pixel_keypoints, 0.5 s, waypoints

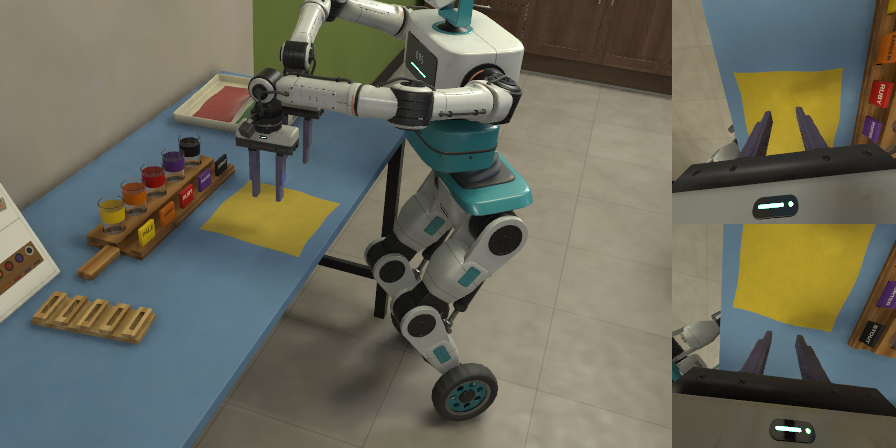R -100 -169 1825, -4 83 55, -96 -19 22, 44. L -154 -71 1671, -4 83 56, -96 -19 21, 44. Base. Camera 961, 4 -83 -55

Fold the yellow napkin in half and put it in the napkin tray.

R453365495465435494441426496 L417418498405482499431492496 B500500500
